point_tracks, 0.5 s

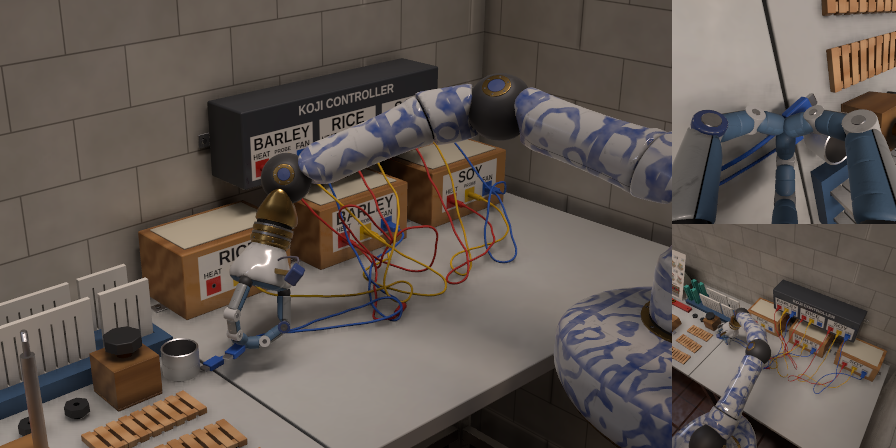R -134 175 1418, -24 96 -10, -97 -25 -6, 1, tips 0 -7 133, 7 4 130, -9 7 133. Base. Camera 1548, -1 -92 -38
0: (262.9, 264.3, 1.430)
1: (249.1, 347.1, 1.419)
2: (234.6, 343.5, 1.417)
3: (0.000, -0.007, 0.133)
4: (0.007, 0.004, 0.130)
5: (-0.009, 0.007, 0.133)
base: (0.000, 0.000, 0.000)

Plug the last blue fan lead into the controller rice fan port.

0: (282.8, 217.6, 1.403)
1: (250.8, 295.9, 1.406)
2: (239.6, 289.4, 1.413)
3: (0.000, 0.003, 0.126)
4: (-0.003, -0.001, 0.124)
5: (0.003, -0.002, 0.123)
